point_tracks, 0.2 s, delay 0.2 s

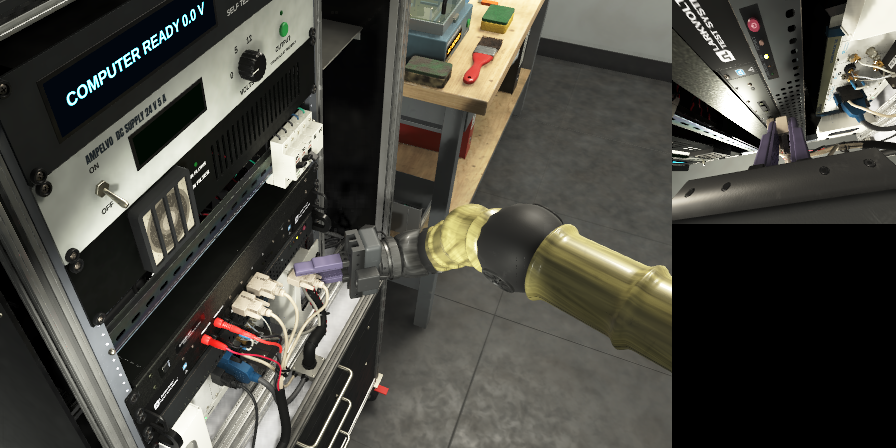R -52 78 951, -97 16 -18, -1 73 69, 14. Camera 966, 0 -72 -69
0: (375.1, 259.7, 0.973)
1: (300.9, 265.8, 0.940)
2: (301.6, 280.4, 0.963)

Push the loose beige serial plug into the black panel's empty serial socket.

0: (364.3, 248.8, 0.960)
1: (289.3, 258.9, 0.930)
2: (289.8, 267.8, 0.943)
